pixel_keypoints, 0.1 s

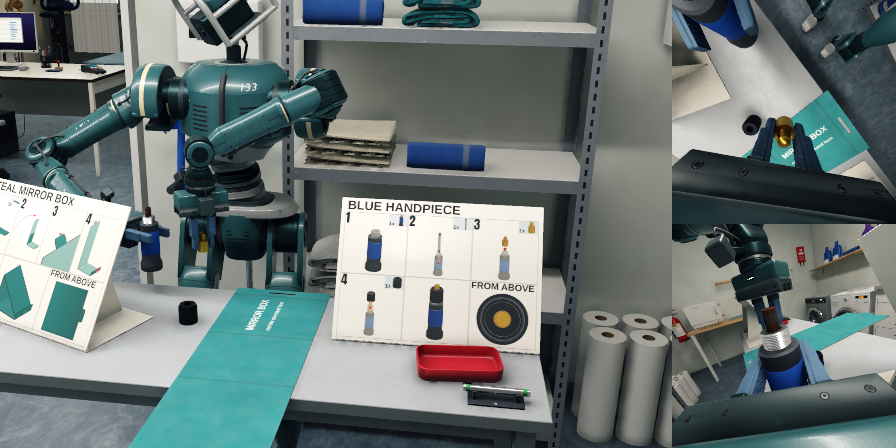R -409 26 1772, 83 18 -52, -56 26 -79, 42. L -295 41 1729, -1 94 33, 89 -14 43, 25. Base. Camera 745, 1 -95 -32

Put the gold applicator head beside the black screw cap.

R285500500329510498313519502 L369485509375560506367562512 B500500500
